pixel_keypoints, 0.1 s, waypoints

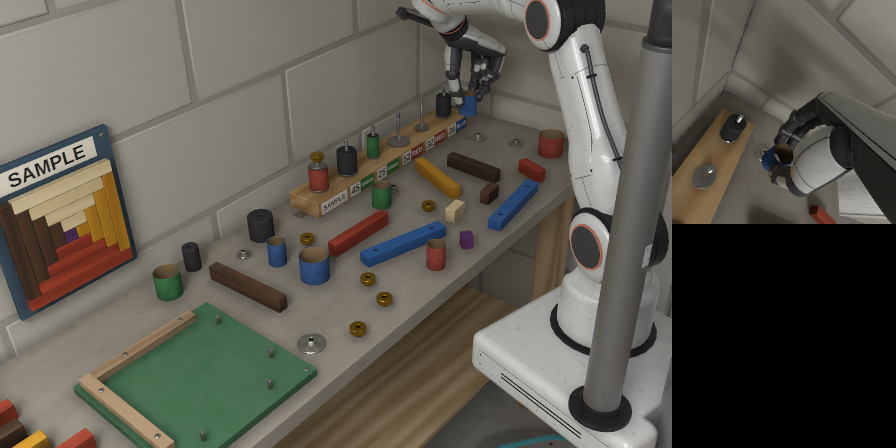R 305 -298 1752, 6 85 53, 75 -39 54, 32, tips 21 41 176, 33 94 178, 9 94 177, -14 60 80, -31 59 72. Base. Camera 832, -5 -84 -54

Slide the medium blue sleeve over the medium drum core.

R625205508619284510627276508t502518495i499490498m499492497r500500500l501499500 B500501500
